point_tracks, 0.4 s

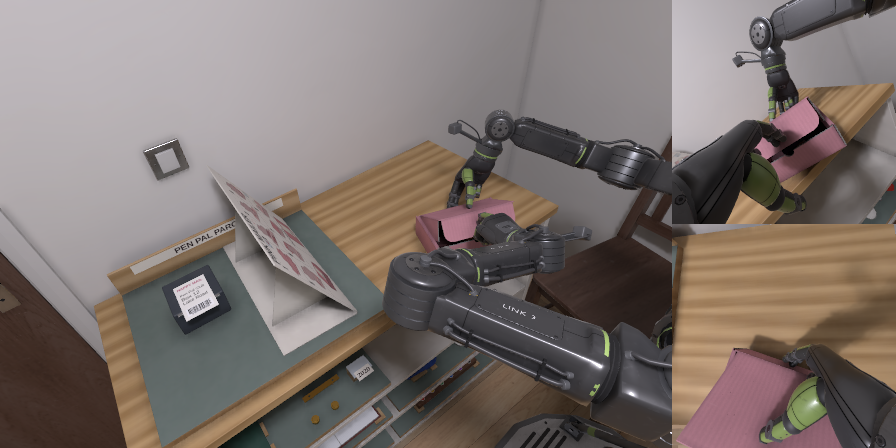R 329 -47 1056, -22 97 -6, -9 5 99, 96, tips 15 -10 123, 24 103 125, 7 103 125, -10 40 66, -21 39 59. L 370 47 931, 8 46 89, 28 84 -46, 83, tips 15 2 124, 23 -95 125, 6 -95 125, -10 -40 66, -21 -39 60. Base. Camera 785, -12 -75 -66
0: (468.2, 161.6, 1.063)
1: (468.4, 203.1, 0.998)
2: (450.9, 207.1, 1.113)
3: (0.015, -0.010, 0.123)
4: (0.024, 0.103, 0.125)
5: (0.007, 0.103, 0.125)
6: (-0.010, 0.040, 0.066)
7: (-0.021, 0.039, 0.059)
10: (509.1, 219.1, 0.824)
11: (503.8, 262.6, 0.907)
12: (483.4, 224.5, 0.954)
13: (0.015, 0.002, 0.124)
14: (0.023, -0.095, 0.125)
15: (0.006, -0.095, 0.125)
16: (-0.010, -0.040, 0.066)
17: (-0.021, -0.039, 0.060)
base: (0.000, 0.000, 0.000)

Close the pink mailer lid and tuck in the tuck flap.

0: (468.1, 161.6, 1.064)
1: (468.4, 203.1, 0.998)
2: (450.9, 207.1, 1.113)
3: (0.015, -0.009, 0.123)
4: (0.024, 0.104, 0.126)
5: (0.006, 0.103, 0.125)
6: (-0.010, 0.040, 0.065)
10: (507.6, 224.1, 0.837)
11: (499.5, 262.8, 0.929)
12: (480.5, 223.8, 0.968)
14: (0.024, -0.096, 0.125)
15: (0.006, -0.096, 0.125)
17: (-0.021, -0.039, 0.059)
base: (0.000, 0.000, 0.001)
